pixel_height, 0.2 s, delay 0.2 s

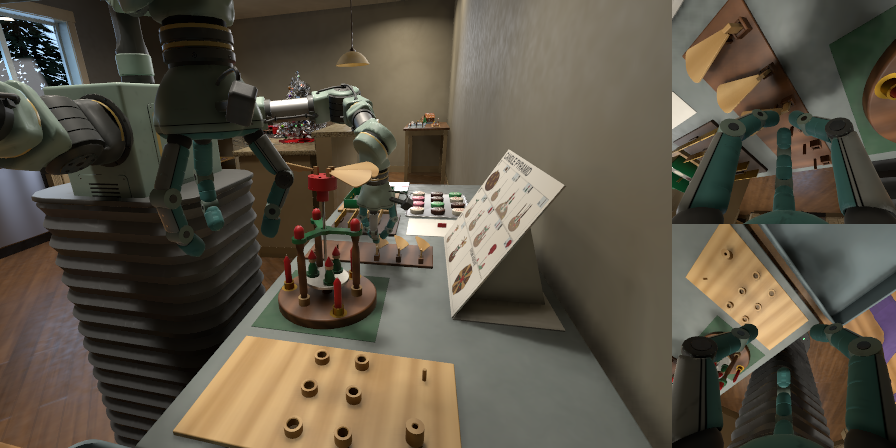R -116 115 332, 1 100 -2, -100 1 -8, 67, tips 0 -42 147, 36 21 146, -37 21 147. L 92 322 823, 4 98 19, -27 19 -94, 13, tips 0 15 146, 13 -8 147, -12 -7 146. Base. Camera 401, -1 33 94, 100 4 0

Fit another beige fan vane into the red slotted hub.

R226226286500500500501t500499500i501501500m500500500 L376237070500500500501t500499500i500500500m500500500 B500500500
